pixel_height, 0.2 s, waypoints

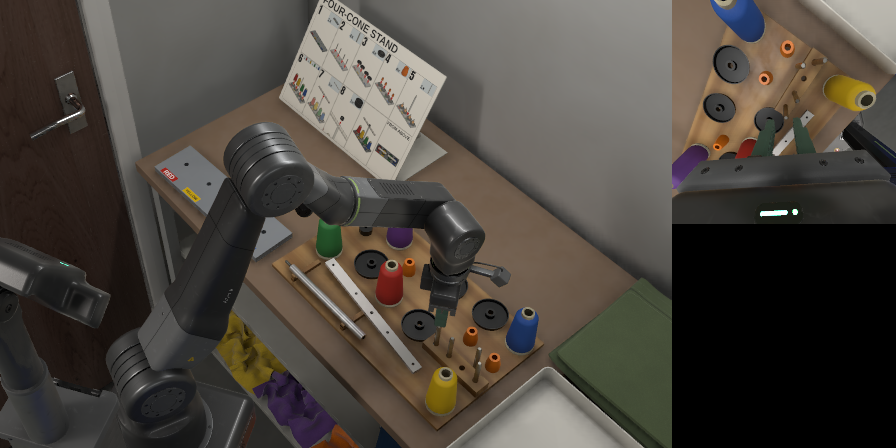R 207 1344 941, 0 100 0, -23 0 -97, 26. Base. Camera 1469, 1 76 65, 100 -1 0

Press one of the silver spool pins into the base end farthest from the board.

R442312124 B500500500
